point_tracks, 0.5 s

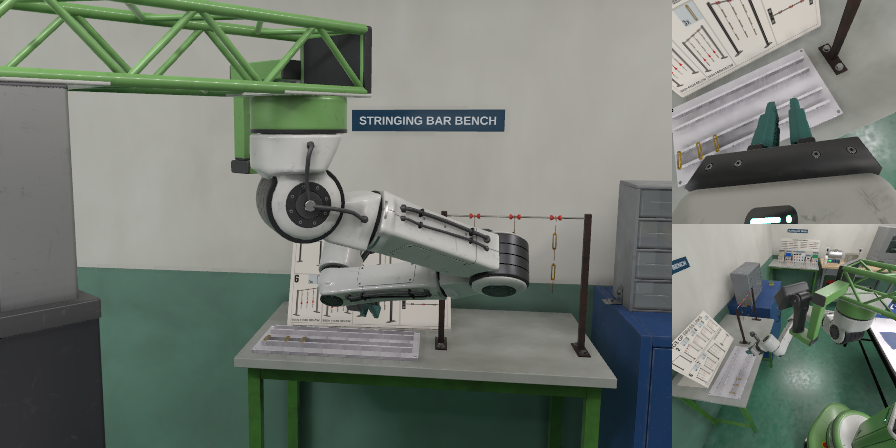R 77 192 1521, 31 57 76, 91 6 -41, 18. Base. Camera 1337, 0 -99 -14
0: (354.0, 281.9, 1.429)
1: (361.4, 307.7, 1.529)
2: (377.3, 309.7, 1.513)
base: (0.000, 0.000, 0.000)

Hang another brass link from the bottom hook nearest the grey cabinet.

0: (340.8, 267.0, 1.467)
1: (342.6, 308.5, 1.538)
2: (358.2, 310.4, 1.522)
